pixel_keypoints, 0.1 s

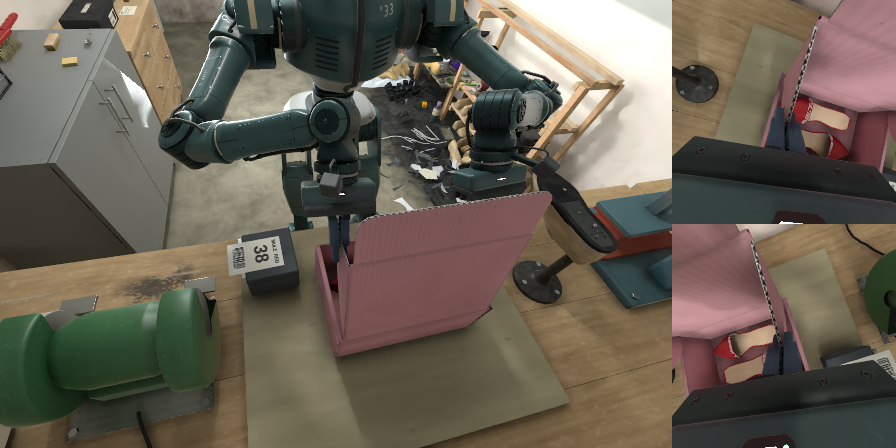R 6 49 498, 3 94 33, -99 7 -11, 2. L 269 16 545, 9 92 39, -95 20 -25, 2. Base. Camera 663, 7 -59 -81

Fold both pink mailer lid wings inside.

R496437587505538549495540551 L636415578632511545639508542 B500500500
